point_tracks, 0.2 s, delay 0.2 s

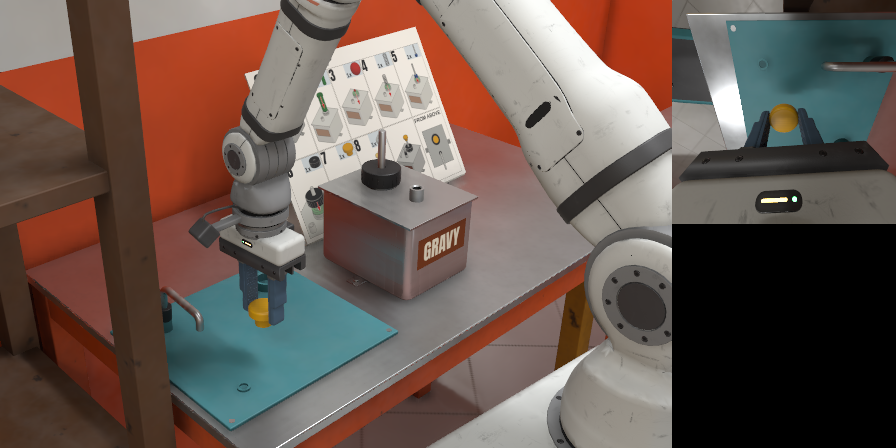R -96 109 1141, -2 88 47, -75 -33 58, 38. Base. Camera 1480, 1 -88 -47
0: (260.1, 226.1, 1.084)
1: (277.9, 314.7, 1.125)
2: (247.2, 297.8, 1.158)
base: (0.000, 0.000, 0.000)

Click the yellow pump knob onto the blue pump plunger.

0: (283.5, 174.7, 1.104)
1: (301.8, 260.1, 1.152)
2: (268.6, 251.9, 1.170)
